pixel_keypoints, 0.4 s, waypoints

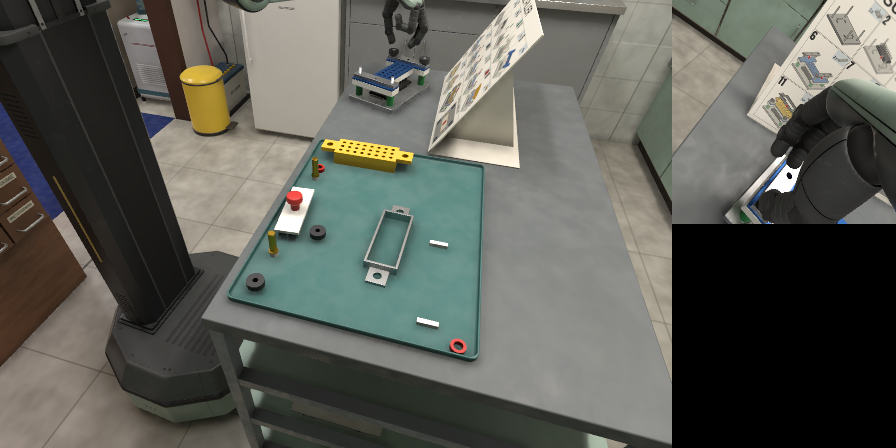R 180 -505 1109, -1 74 68, 94 24 -25, 36, tips 20 29 148, 31 85 150, 8 85 150, -13 48 80. Camera 1370, 1 -74 -68

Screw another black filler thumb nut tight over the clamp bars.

R569151499551221499575226498t500498501i500500500m500500500r500500500
